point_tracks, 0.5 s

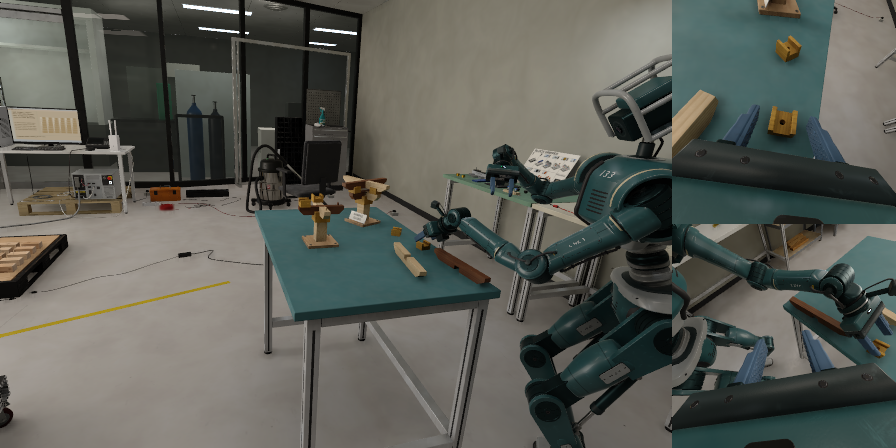R 603 -117 1410, -27 77 -58, -95 -14 26, 50. L 346 53 1494, -35 37 86, 91 -7 40, 66. Base. Camera 1325, 5 -95 -30
0: (501.3, 168.2, 1.480)
1: (510.9, 192.0, 1.401)
2: (490.5, 189.8, 1.420)
10: (443.0, 225.3, 1.390)
11: (433.7, 235.7, 1.511)
12: (415.3, 237.6, 1.476)
base: (0.000, 0.000, 0.000)

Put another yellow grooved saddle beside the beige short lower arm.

10: (440.3, 230.6, 1.407)
11: (430.0, 240.6, 1.525)
12: (414.5, 242.2, 1.496)
